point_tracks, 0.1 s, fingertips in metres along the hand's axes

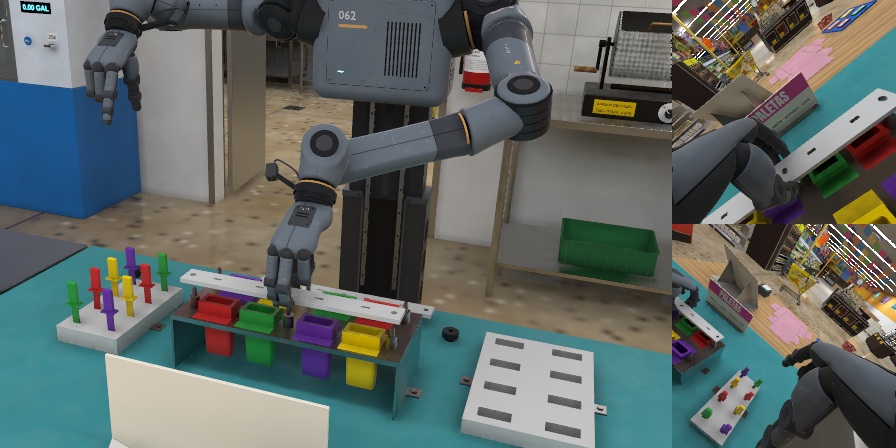R -379 -199 1209, -4 94 35, -25 33 -91, 71, tips 17 -13 122, 29 105 124, 6 44 75, -13 40 67. L -72 102 1043, -3 94 35, 32 -32 89, 30, tips 16 -24 123, 26 -70 125, 6 -70 125, -14 -43 57. Base. Camera 622, 4 -94 -35
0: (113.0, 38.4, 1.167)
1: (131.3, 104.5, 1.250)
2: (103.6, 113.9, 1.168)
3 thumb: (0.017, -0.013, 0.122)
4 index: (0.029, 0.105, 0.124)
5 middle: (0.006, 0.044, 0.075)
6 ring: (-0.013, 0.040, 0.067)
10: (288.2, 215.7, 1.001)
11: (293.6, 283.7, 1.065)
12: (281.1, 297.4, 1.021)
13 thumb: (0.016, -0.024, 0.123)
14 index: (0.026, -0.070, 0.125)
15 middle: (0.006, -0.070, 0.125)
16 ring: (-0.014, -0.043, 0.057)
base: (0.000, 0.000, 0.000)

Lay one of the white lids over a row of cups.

0: (113.4, 38.2, 1.167)
1: (131.7, 104.3, 1.251)
2: (104.1, 113.7, 1.168)
4 index: (0.029, 0.105, 0.123)
5 middle: (0.006, 0.044, 0.076)
6 ring: (-0.013, 0.040, 0.066)
10: (288.9, 216.8, 1.003)
11: (292.1, 286.9, 1.060)
12: (283.3, 296.3, 1.029)
13 thumb: (0.020, -0.051, 0.114)
14 index: (0.025, -0.055, 0.121)
15 middle: (0.006, -0.055, 0.120)
16 ring: (-0.013, -0.042, 0.057)
